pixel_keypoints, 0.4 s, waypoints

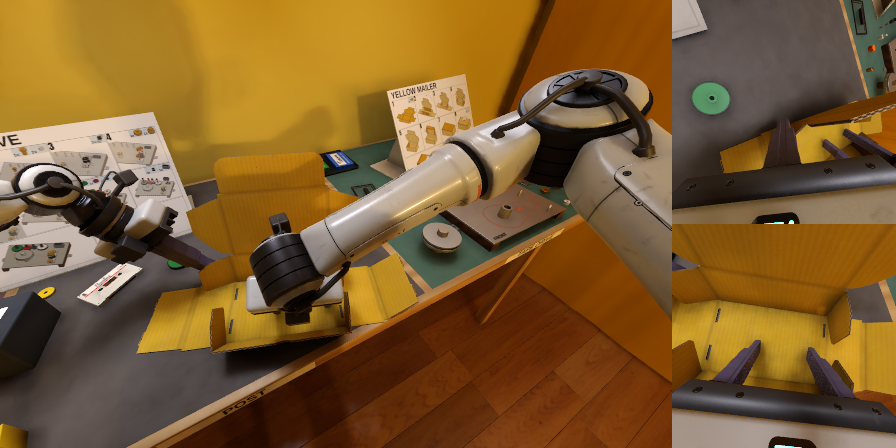R -66 155 494, -6 42 91, 99 -10 11, 85. L -262 87 524, 50 51 70, 85 -45 -28, 0. Base. Camera 457, 0 -76 -65

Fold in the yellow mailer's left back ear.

R463609529439630520495618521 L334542455396578459386585463 B500500500
